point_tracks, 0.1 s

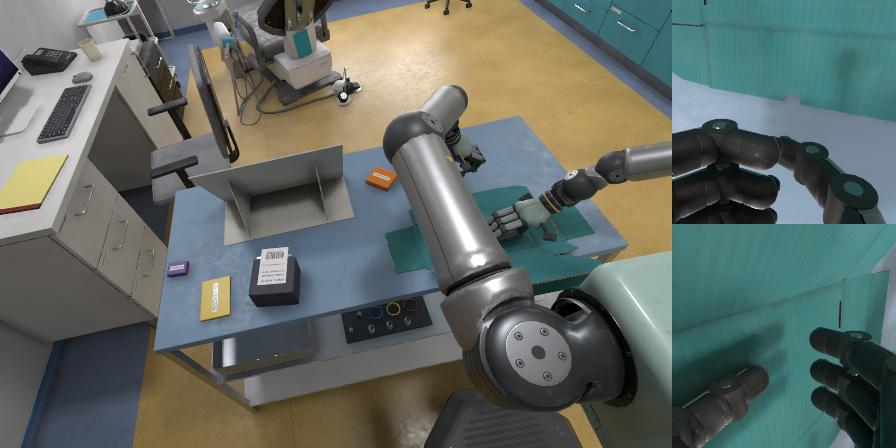R 443 34 1005, -64 55 54, -76 -31 -57, 27, tips 0 -19 141, 23 26 146, 0 25 147, -23 26 147. L 365 -149 1057, 46 50 73, -88 39 28, 0, tips 0 0 145, 23 -11 108, 0 -11 108, -23 -11 108. Base. Camera 893, -13 -61 -78
0: (535.3, 210.6, 0.940)
1: (499.1, 237.8, 1.018)
2: (490.5, 232.8, 0.991)
3: (0.000, -0.019, 0.141)
4: (0.023, 0.026, 0.146)
5: (0.000, 0.025, 0.147)
6: (-0.023, 0.026, 0.147)
10: (451.0, 144.8, 0.969)
11: (456.9, 173.4, 1.060)
12: (463.5, 170.4, 1.055)
13: (0.000, 0.000, 0.145)
14: (0.023, -0.011, 0.108)
15: (0.000, -0.011, 0.108)
16: (-0.023, -0.011, 0.108)
base: (0.000, 0.000, 0.000)

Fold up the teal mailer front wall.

0: (533.8, 215.2, 0.955)
1: (502.3, 244.3, 1.045)
2: (485.6, 234.6, 0.993)
3: (0.000, -0.064, 0.144)
6: (-0.023, 0.025, 0.147)
10: (450.8, 144.7, 0.972)
11: (456.6, 173.3, 1.063)
12: (463.4, 170.3, 1.058)
13: (0.000, 0.000, 0.146)
16: (-0.023, -0.011, 0.109)
